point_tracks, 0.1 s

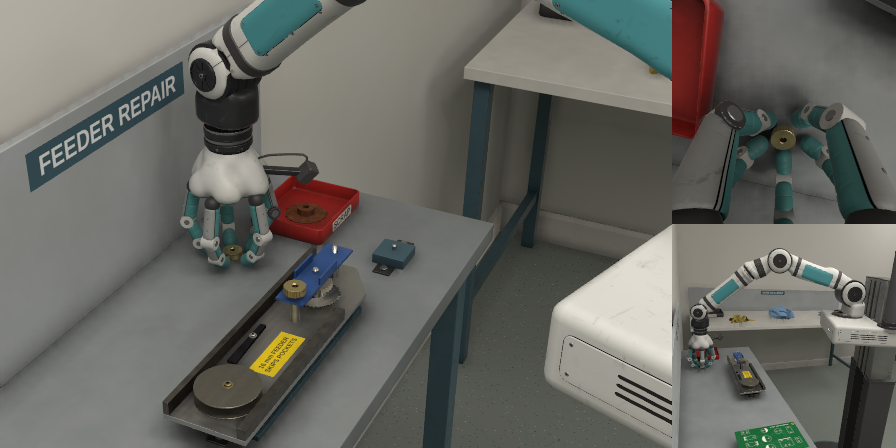R -134 32 1362, -2 87 50, -86 24 -45, 36, tips 0 -26 146, 25 -8 147, 16 21 146, -15 21 146, -24 -8 146. Base. Camera 725, 2 -87 -50
0: (228.4, 164.9, 1.303)
1: (250.6, 242.3, 1.375)
2: (212.0, 253.1, 1.350)
3: (0.000, -0.026, 0.146)
4: (0.025, -0.008, 0.147)
5: (0.016, 0.021, 0.146)
6: (-0.015, 0.021, 0.146)
7: (-0.024, -0.008, 0.146)
base: (0.000, 0.000, 0.000)

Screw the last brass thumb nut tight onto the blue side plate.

0: (228.2, 164.6, 1.302)
1: (250.2, 242.1, 1.374)
2: (212.2, 252.7, 1.350)
3: (0.000, -0.024, 0.146)
4: (0.023, -0.008, 0.147)
5: (0.015, 0.020, 0.146)
6: (-0.014, 0.020, 0.146)
7: (-0.022, -0.008, 0.147)
